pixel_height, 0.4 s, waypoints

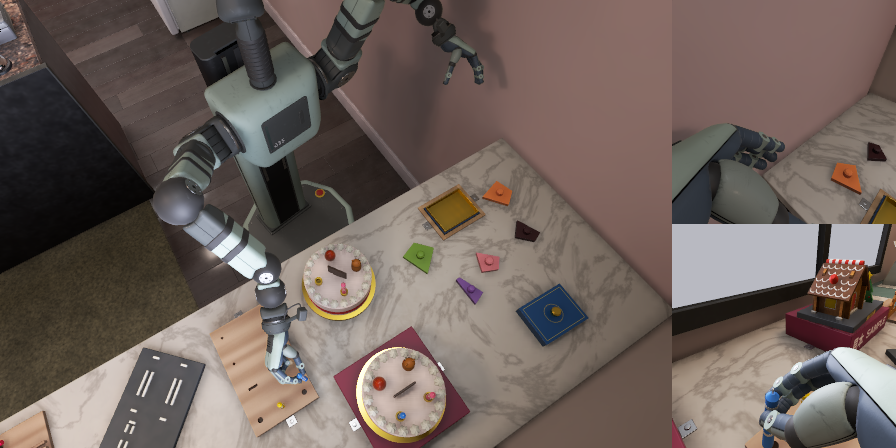R -133 1003 116, 61 65 -45, -58 -1 -81, 5, tips 13 32 104, 20 50 105, 6 49 105, -8 34 52. L 305 868 856, 1 65 -76, -98 -15 -14, 81, tips 13 10 103, 18 -89 104, 3 -89 105, -11 -90 102. Base. Camera 1133, -4 90 44, 100 5 0

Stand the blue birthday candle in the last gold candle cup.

R302344160500467502495t502514495i498491497m500493497r500500497 L462079265 B500500500
